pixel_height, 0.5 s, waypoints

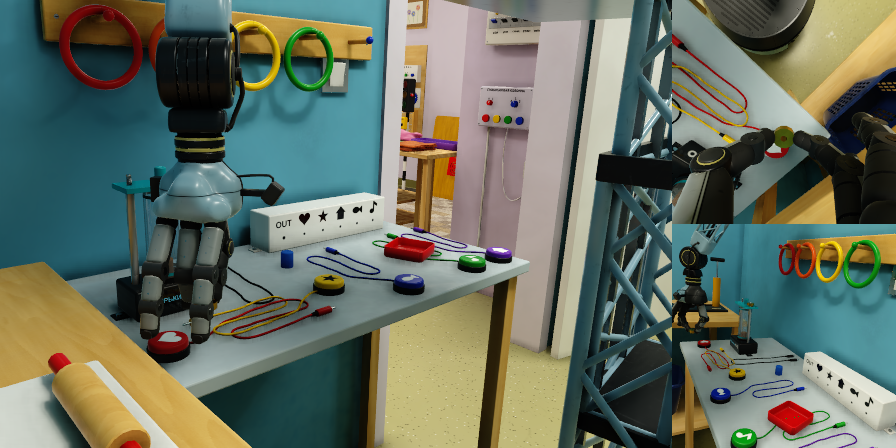R -162 274 677, 1 100 -1, -15 -1 -99, 22, tips 0 -24 175, 30 95 176, 0 21 177, -30 95 176. Camera 370, 1 25 97, 100 -3 0

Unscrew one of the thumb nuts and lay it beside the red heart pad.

R204340028500490501485t500513496i500500500m500481492r500500500
